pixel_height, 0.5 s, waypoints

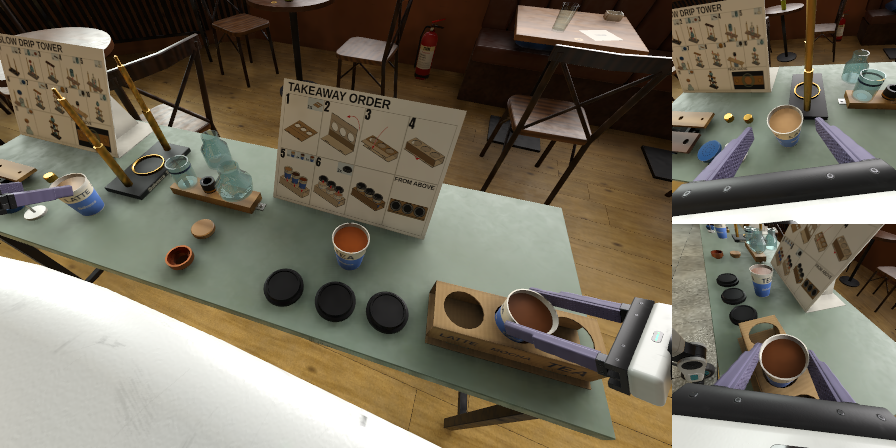R 327 473 182, -53 63 57, 74 0 68, 78. L -670 452 456, 7 58 81, 100 0 -9, 110. Base. Head 23 52. Camera 576, 0 78 62, 100 0 0

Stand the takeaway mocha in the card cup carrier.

R520315085500500500518 L039189124 B500500500 E499500
